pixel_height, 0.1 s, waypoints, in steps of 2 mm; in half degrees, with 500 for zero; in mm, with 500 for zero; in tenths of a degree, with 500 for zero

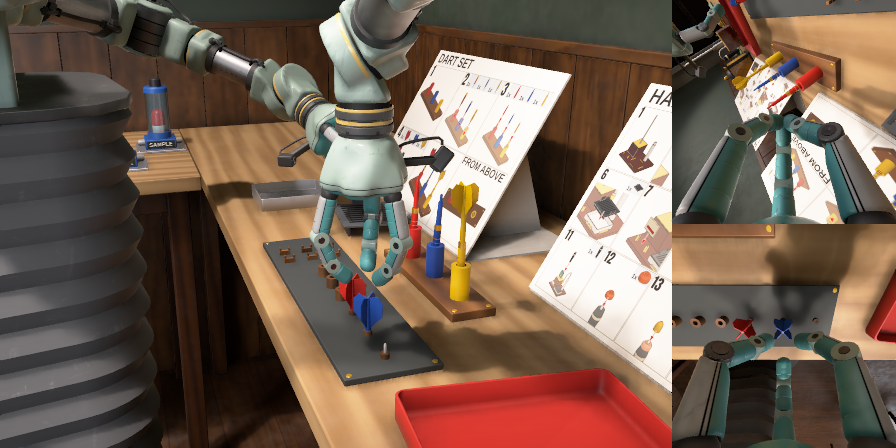R 28 292 704, 0 100 0, -22 0 -98, 26, tips 0 -21 146, 18 11 147, -18 10 147. L 57 257 1005, 57 38 -73, -23 93 30, 0, tips 0 7 147, 7 -4 147, -7 -4 147. Base. Camera 1164, 0 32 95, 100 1 0

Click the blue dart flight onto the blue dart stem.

R363267435500501500499t500500500i500501500m501500499 L374167453500501500500t500497498i494503497m504502497 B500500500
